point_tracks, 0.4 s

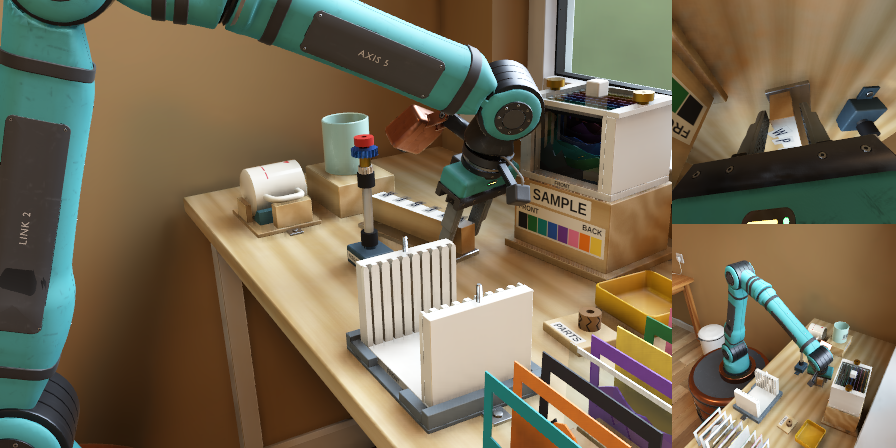R 185 11 1083, -16 76 63, -80 27 -53, 44. Base. Camera 1214, -7 -93 -36
0: (481.9, 164.6, 1.008)
1: (474.3, 224.4, 1.100)
2: (443.6, 236.3, 1.066)
base: (0.000, 0.000, 0.000)

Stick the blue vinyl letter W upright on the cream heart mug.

0: (489.4, 142.8, 0.984)
1: (481.0, 205.8, 1.076)
2: (449.8, 217.3, 1.043)
